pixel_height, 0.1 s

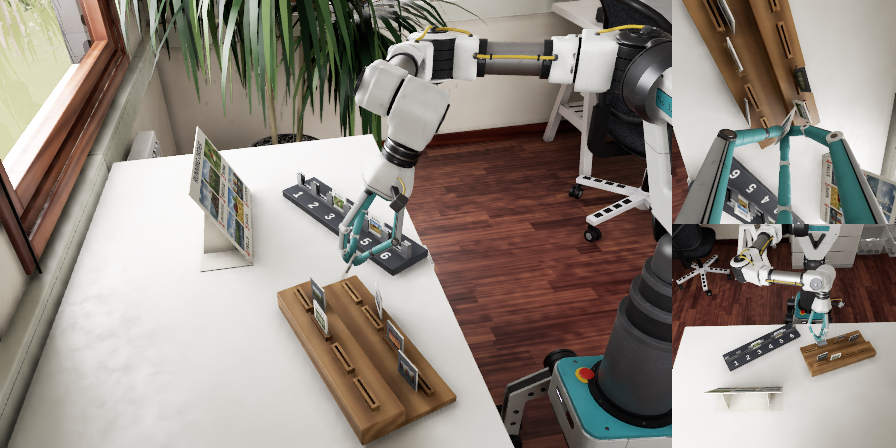R -1 618 776, -38 92 -4, -84 -33 43, 0, tips 0 -7 199, 4 3 199, -4 4 199. Camera 744, -3 57 82, 100 5 0

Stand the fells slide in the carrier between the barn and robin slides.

R352248126484518494508t500514495i484489492m513491493
